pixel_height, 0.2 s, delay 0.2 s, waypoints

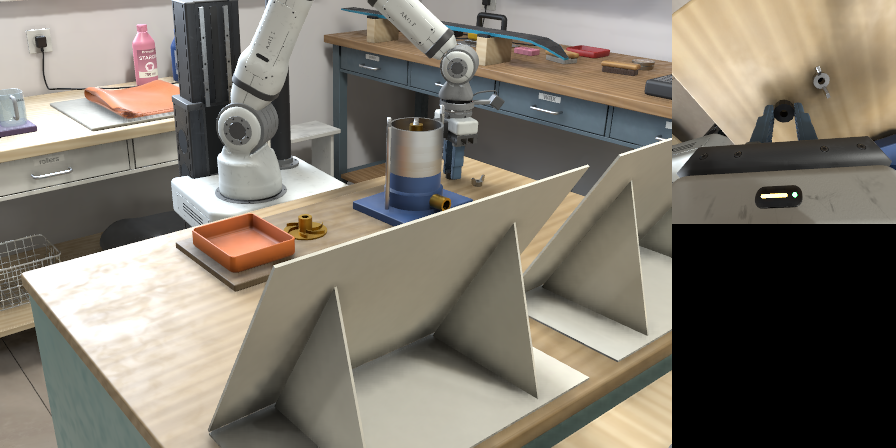R 244 511 1483, -1 100 0, 31 0 -95, 26. Camera 532, 0 39 92, 100 0 0

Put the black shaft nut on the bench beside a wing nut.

R451172015499499500488
